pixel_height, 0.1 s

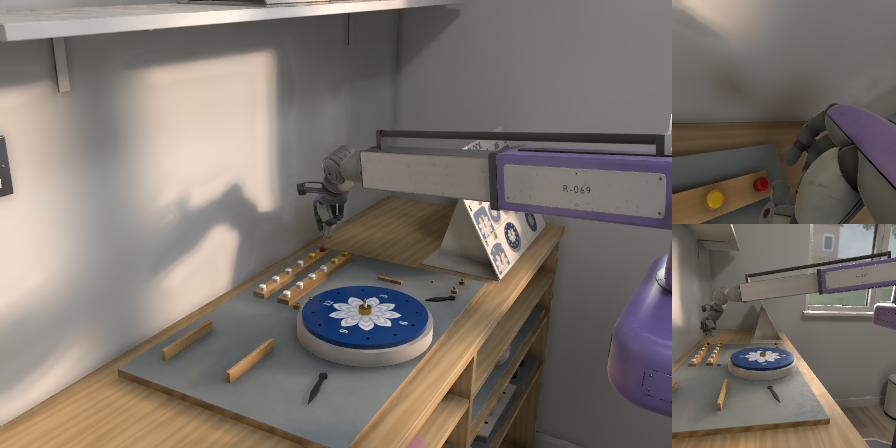R -24 582 1520, 1 100 0, -25 1 97, 4, tips 18 31 104, 18 64 104, 6 36 87, -8 32 78, -18 32 71. Base. Camera 650, 0 34 94, 100 -1 0

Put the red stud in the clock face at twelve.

R323238057500497501501t500499500i500500500m500501500r500500499l500500501 B500500500
